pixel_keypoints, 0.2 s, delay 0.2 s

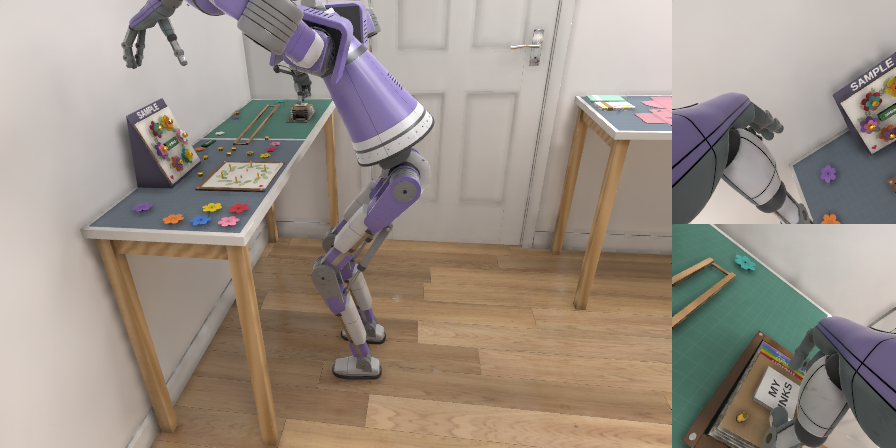R -143 -503 1952, 4 88 48, 15 -48 87, 29, tips 16 17 107, 16 78 107, 7 45 62, -10 44 56. L -410 -378 1084, 5 88 48, 98 4 -18, 96, tips 15 12 123, 21 -106 124, 4 -106 125, -13 -107 122. Base. Camera 1346, -5 -88 -48

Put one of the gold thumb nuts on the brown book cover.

R462262491464310494465306489t500500500i500499500m500499510r500498508 L311171500 B500500500
